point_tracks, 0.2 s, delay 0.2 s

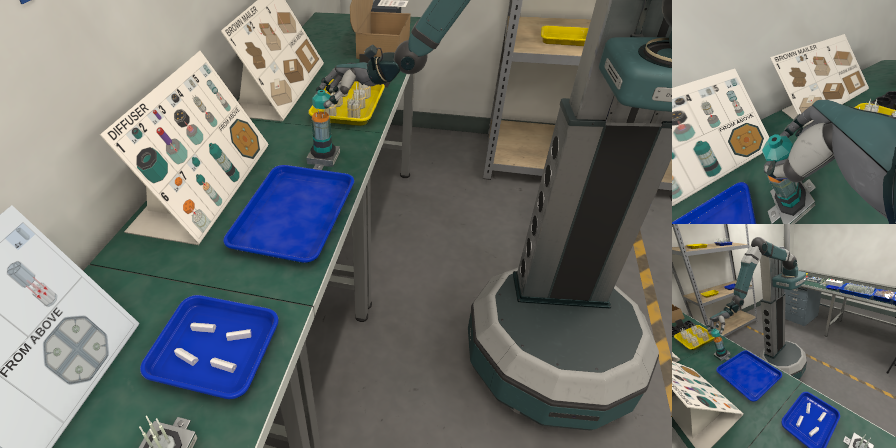R -31 -313 1278, -71 69 13, -43 -57 70, 25, tips 15 19 124, 15 74 125, 7 44 63. Base. Camera 758, -5 -76 -65
0: (356.8, 62.1, 1.262)
1: (326.3, 101.1, 1.262)
2: (318.7, 93.8, 1.294)
3: (0.015, 0.019, 0.124)
4: (0.015, 0.074, 0.125)
5: (0.007, 0.044, 0.063)
base: (0.000, 0.000, 0.000)

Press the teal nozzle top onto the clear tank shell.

0: (356.2, 63.2, 1.262)
1: (324.5, 101.1, 1.267)
2: (319.4, 96.2, 1.288)
3: (0.016, 0.029, 0.123)
4: (0.016, 0.065, 0.124)
5: (0.007, 0.044, 0.064)
base: (0.000, 0.000, 0.002)
